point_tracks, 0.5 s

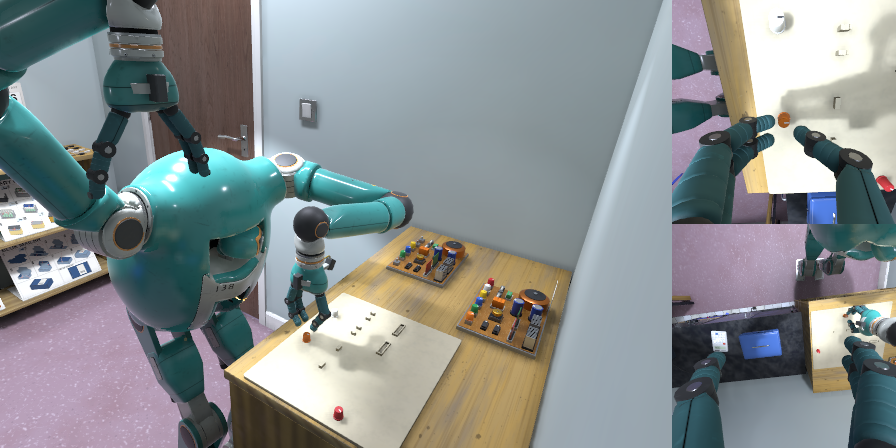R -250 -67 562, -5 92 40, 61 -29 74, 126, tips 0 -75 146, 12 74 147, -12 74 147. L -63 215 912, -6 92 40, 77 29 -57, 20, tips 0 19 145, 12 -18 147, -12 -18 147. Base. Camera 624, 5 -92 -40
0: (140.0, 81.5, 0.514)
1: (96.5, 185.9, 0.507)
2: (197.7, 164.4, 0.616)
3: (0.000, -0.075, 0.146)
4: (0.012, 0.074, 0.147)
5: (-0.012, 0.074, 0.147)
10: (308.4, 273.1, 0.865)
11: (313.3, 324.0, 0.901)
12: (300.2, 316.3, 0.924)
13: (0.000, 0.019, 0.145)
14: (0.012, -0.018, 0.147)
15: (-0.012, -0.018, 0.147)
base: (0.000, 0.000, 0.000)

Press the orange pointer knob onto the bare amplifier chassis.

0: (140.1, 81.5, 0.514)
1: (96.6, 185.9, 0.508)
2: (197.8, 164.4, 0.616)
10: (308.0, 275.2, 0.866)
11: (312.8, 326.1, 0.902)
12: (299.7, 318.3, 0.925)
15: (-0.012, -0.018, 0.146)
